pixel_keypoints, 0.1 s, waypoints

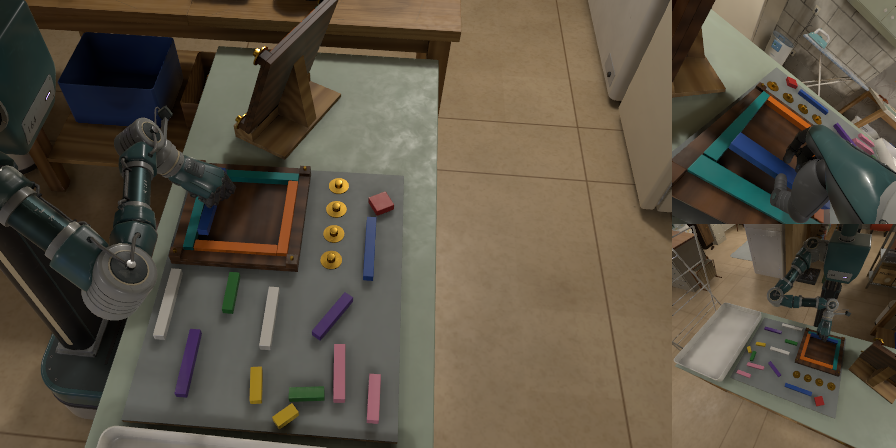R -266 -55 1372, 2 56 83, 100 6 -7, 8, tips 18 30 107, 18 62 108, 7 44 64, -10 42 56, -22 42 51. Base. Camera 1144, -1 -59 -81

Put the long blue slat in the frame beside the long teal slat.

R365408502371460501381461502t500507496i502491495m500500500r500500501l501500500 B500500500
